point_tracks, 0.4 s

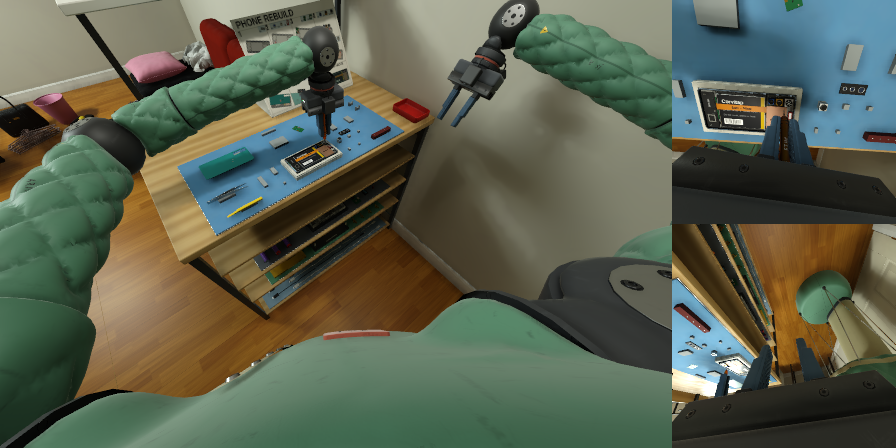R 305 -286 607, -40 73 55, 62 66 -43, 34. L -36 -290 698, 1 56 83, 87 -41 27, 12. Base. Camera 506, 0 -55 -83
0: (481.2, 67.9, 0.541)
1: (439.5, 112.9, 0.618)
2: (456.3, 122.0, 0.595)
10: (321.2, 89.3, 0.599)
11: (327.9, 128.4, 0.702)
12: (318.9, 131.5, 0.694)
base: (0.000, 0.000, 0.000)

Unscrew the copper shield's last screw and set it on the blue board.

0: (481.2, 68.1, 0.541)
1: (439.5, 113.0, 0.619)
2: (456.3, 122.1, 0.595)
10: (321.4, 90.1, 0.600)
11: (324.2, 128.6, 0.705)
12: (323.0, 132.4, 0.694)
